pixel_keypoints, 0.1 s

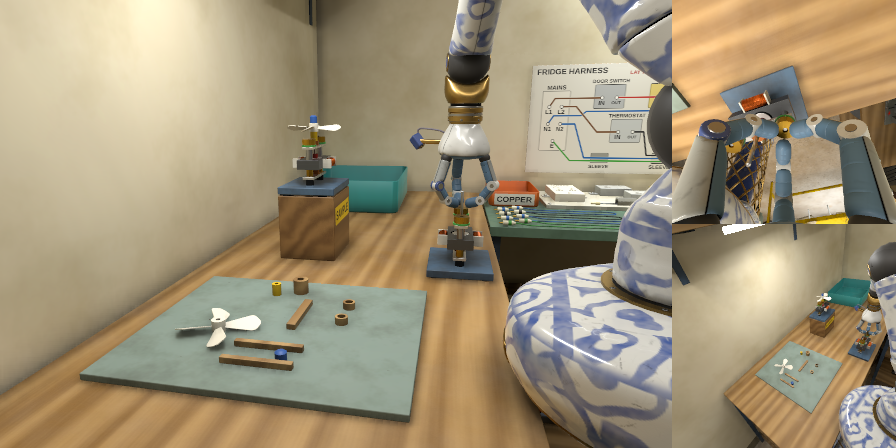R 229 -33 895, 1 97 24, 89 -12 44, 15, tips 0 -15 133, 13 8 134, -14 7 133. Base. Camera 290, -1 -97 -24

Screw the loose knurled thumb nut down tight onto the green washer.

R626375500619475496626471504t500500499i500500499m500500499 B500500500
